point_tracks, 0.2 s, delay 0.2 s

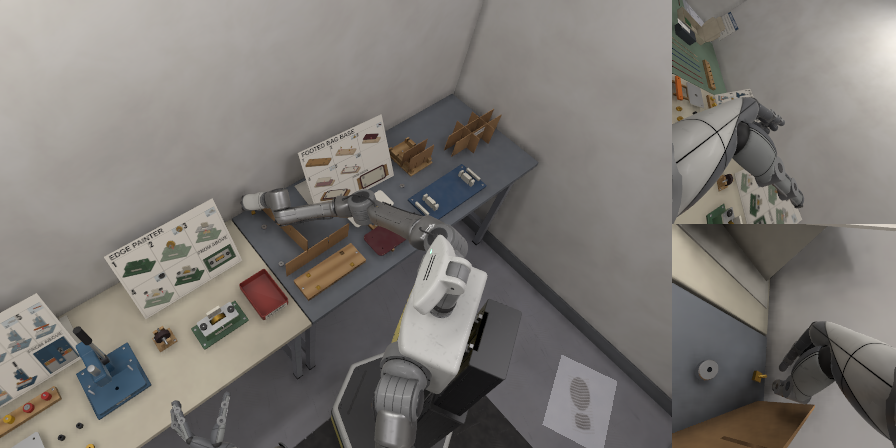R -354 -75 2032, -15 1 99, -99 3 -15, 7, tips 16 34 134, 17 67 135, 7 47 80, -11 44 71. L -331 438 1187, -18 -91 37, 98 -14 12, 104, tips 9 10 133, 25 -112 135, 7 -113 135, -11 -113 131. Base. Camera 1735, 4 -54 -84
0: (250.3, 203.9, 1.914)
1: (254.2, 205.2, 2.034)
2: (247.8, 205.4, 2.030)
3: (0.016, 0.034, 0.134)
4: (0.017, 0.067, 0.135)
5: (0.007, 0.047, 0.080)
6: (-0.011, 0.044, 0.071)
10: (204.3, 453.9, 1.142)
11: (226.0, 396.2, 1.195)
12: (175.0, 405.6, 1.180)
13: (0.009, 0.010, 0.133)
14: (0.025, -0.112, 0.135)
15: (0.007, -0.113, 0.135)
16: (-0.011, -0.113, 0.131)
base: (0.000, 0.000, 0.000)

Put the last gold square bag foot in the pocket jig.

0: (250.7, 205.1, 1.921)
1: (254.6, 206.2, 2.042)
2: (248.0, 206.4, 2.038)
10: (204.4, 453.8, 1.142)
11: (226.1, 396.1, 1.195)
12: (175.1, 405.4, 1.180)
